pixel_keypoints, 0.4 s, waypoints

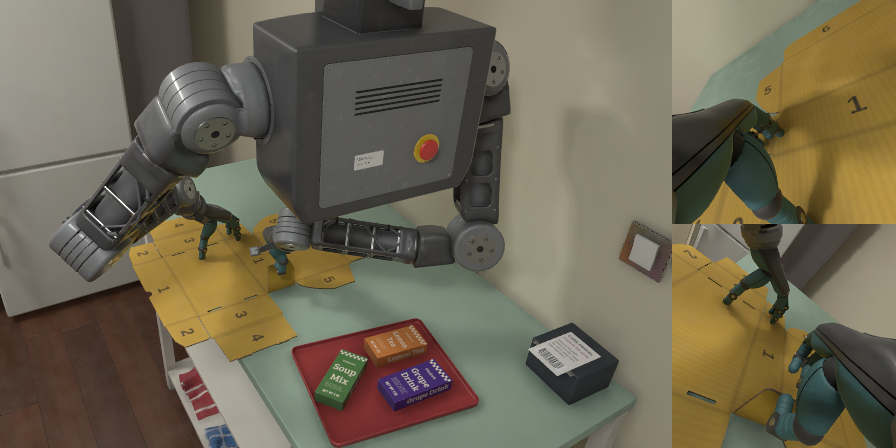R -135 92 1337, -2 74 67, -35 -63 69, 17, tips 17 28 100, 16 77 107, 6 43 74, -10 40 66. L -294 53 1486, -6 83 56, -62 41 -67, 96, tips 16 11 123, 22 -104 125, 5 -112 124, -12 -104 122. Base. Camera 865, 5 -84 -53

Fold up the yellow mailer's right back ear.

R430496529436563525431542530t503486505i500500501m500500500r500500500 L383482502369556501401529498t509495501i499501501m503517503
